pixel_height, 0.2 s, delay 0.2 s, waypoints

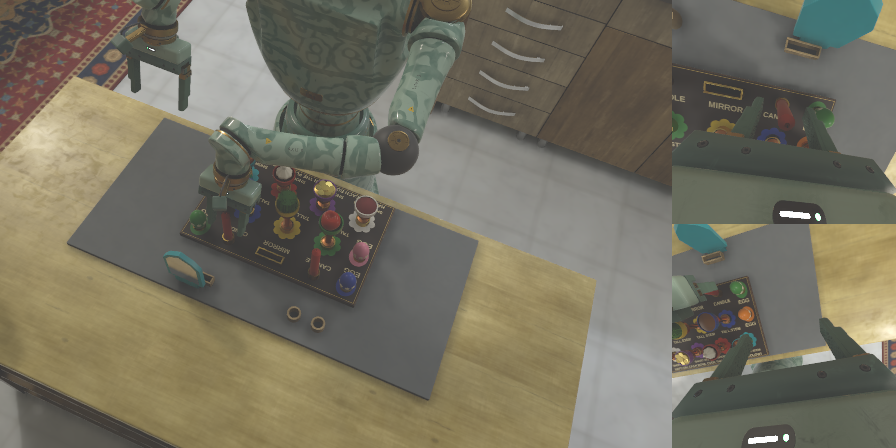R -269 842 780, -11 96 -27, -93 0 38, 94. L -130 998 585, -11 96 -25, -92 -1 38, 56. Base. Camera 1096, 8 86 51, 100 -9 0

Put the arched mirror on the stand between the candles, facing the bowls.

R158096257 L225221106499499499504 B500499500
